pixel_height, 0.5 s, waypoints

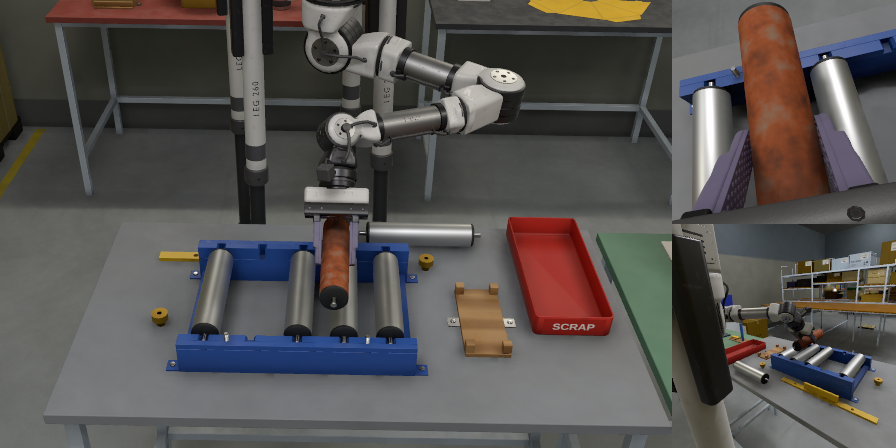R 10 844 1139, -1 71 -70, -100 0 2, 47. Base. Camera 989, 1 56 83, 100 -1 0

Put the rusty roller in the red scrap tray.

R451255146495499500490
